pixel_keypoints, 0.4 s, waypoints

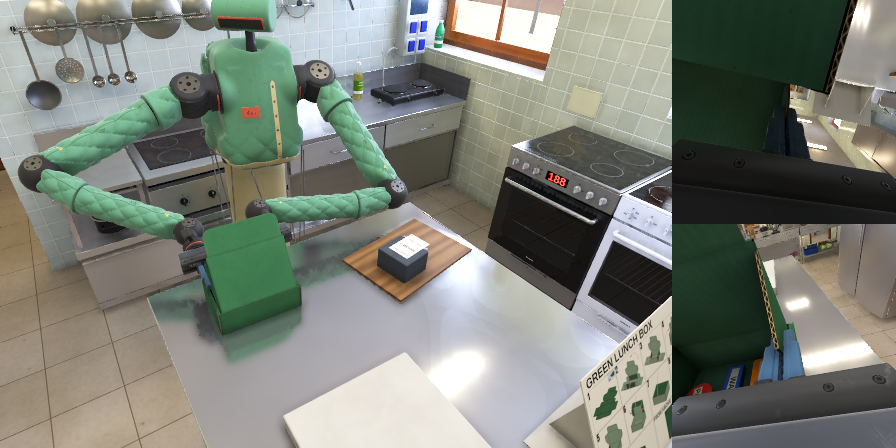R -347 164 1199, 48 67 -56, -87 27 -42, 2. L -154 104 1289, 46 68 -57, 88 -27 39, 2. Base. Camera 938, 1 -82 -57

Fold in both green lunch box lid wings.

R362550514377589506372592509 L434517517450553507446554510 B500500500
